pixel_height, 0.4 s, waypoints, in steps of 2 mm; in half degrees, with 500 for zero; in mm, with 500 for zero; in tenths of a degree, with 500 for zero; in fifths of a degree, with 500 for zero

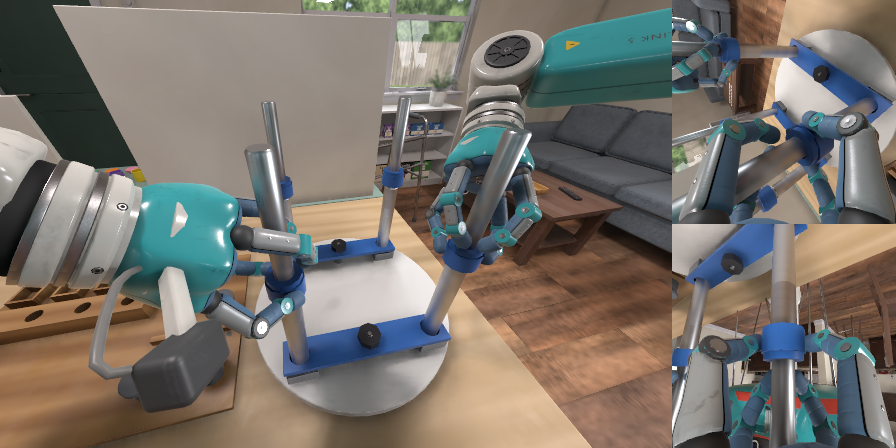R 142 159 179, -27 66 -70, 49 -53 -69, 34, tips 0 -33 122, 32 0 122, 0 14 116, -13 0 116. L -40 159 154, 62 65 45, 5 53 -84, 33, tips 0 32 122, 14 0 117, 0 -14 117, -33 0 123. Base. Head -8 36. Camera 1171, 0 59 81, 100 0 0

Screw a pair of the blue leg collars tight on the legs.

R465243506500548500483t500516495i478500493m500498500r503500500 L294266506500552501482t500484495i497500498m500504498r523500492
